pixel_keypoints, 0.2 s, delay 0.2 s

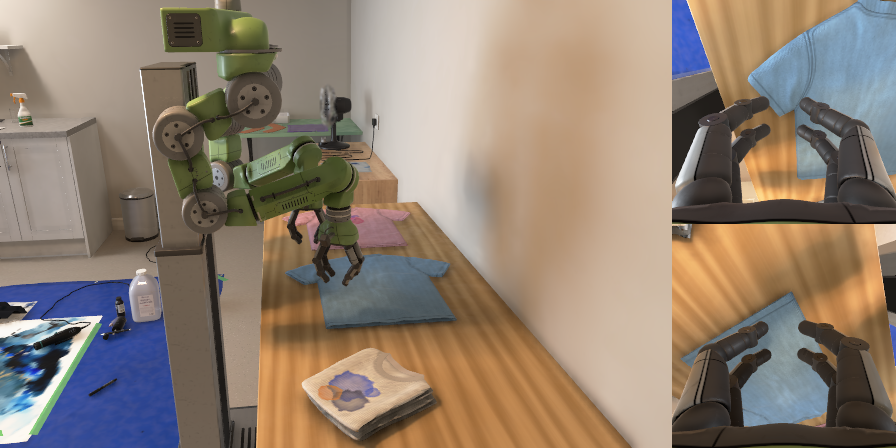R 6 127 1299, 0 94 34, -93 -12 35, 33, tips 18 -25 147, 18 24 146, -18 24 146, -18 -24 146. L -83 38 1556, 1 94 34, 100 -2 1, 33, tips 18 25 147, 18 -24 147, -18 -24 147, -18 24 146. Base. Camera 688, -1 -94 -34

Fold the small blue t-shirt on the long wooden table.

R498523507510591510487588503t500500500i500501500m500501500r500499500 L466472505477527510456531499t500500500i500500500m500500500r500500500 B500500500
